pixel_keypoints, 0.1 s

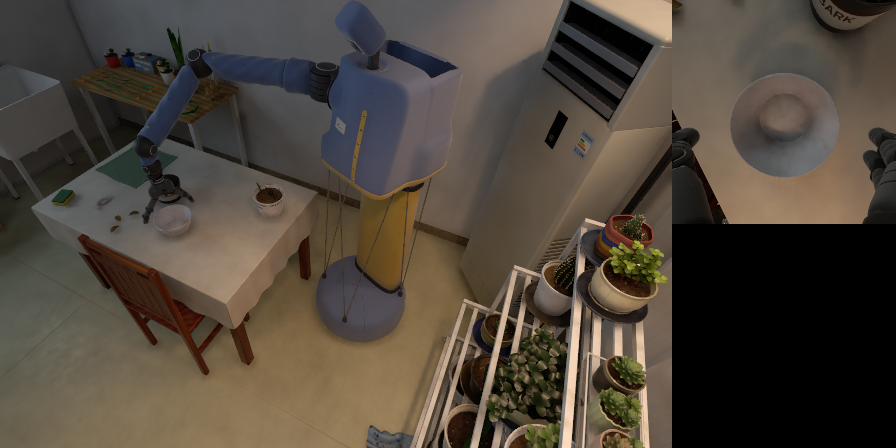R -787 -63 1833, -2 70 71, 71 -49 50, 152, tips 0 -113 162, 15 111 164, -15 111 164. Base. Camera 2140, 2 -69 -72

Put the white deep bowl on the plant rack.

R326450500t500500500i500500500m500500500
